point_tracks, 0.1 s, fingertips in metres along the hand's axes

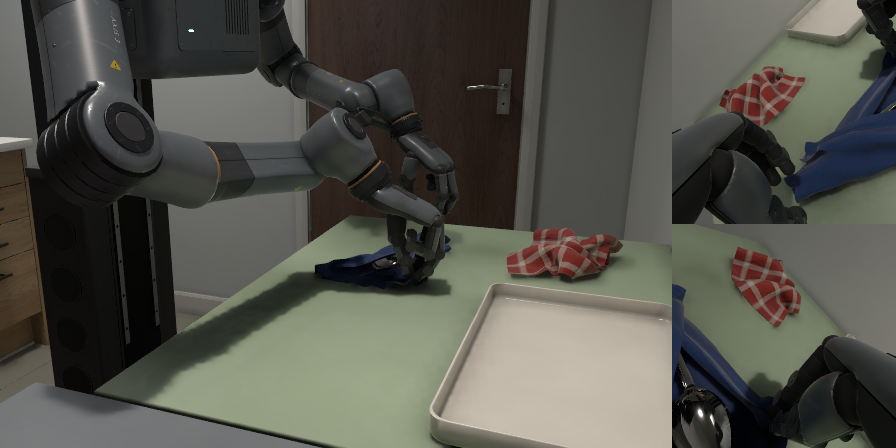R 116 65 927, 5 97 24, 100 -4 -6, 0, tips 15 39 124, 24 48 124, 6 50 125, -13 42 57. L 158 -28 1142, -7 96 28, -83 -21 52, 31, tips 17 -23 124, 26 -70 125, 6 -71 125, -13 -40 67. Base. Camera 333, 0 -97 -26
0: (412.5, 186.6, 0.899)
1: (407.7, 267.7, 0.928)
2: (421.5, 267.2, 0.927)
3 thumb: (0.015, 0.039, 0.124)
4 index: (0.024, 0.048, 0.124)
5 middle: (0.006, 0.050, 0.125)
6 ring: (-0.013, 0.042, 0.057)
10: (430.2, 140.9, 1.108)
11: (410.4, 204.5, 1.155)
12: (435.9, 210.1, 1.129)
13 thumb: (0.017, -0.023, 0.124)
14 index: (0.026, -0.070, 0.125)
15 middle: (0.006, -0.071, 0.125)
16 ring: (-0.013, -0.040, 0.067)
base: (0.000, 0.000, 0.000)

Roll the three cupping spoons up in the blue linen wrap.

0: (403.6, 178.9, 0.899)
1: (401.9, 260.6, 0.926)
2: (416.0, 259.7, 0.924)
3 thumb: (0.023, 0.080, 0.102)
4 index: (0.022, 0.028, 0.114)
5 middle: (0.006, 0.030, 0.113)
10: (430.0, 140.9, 1.108)
11: (410.3, 204.5, 1.155)
12: (435.7, 210.1, 1.129)
14 index: (0.026, -0.071, 0.125)
16 ring: (-0.013, -0.041, 0.066)
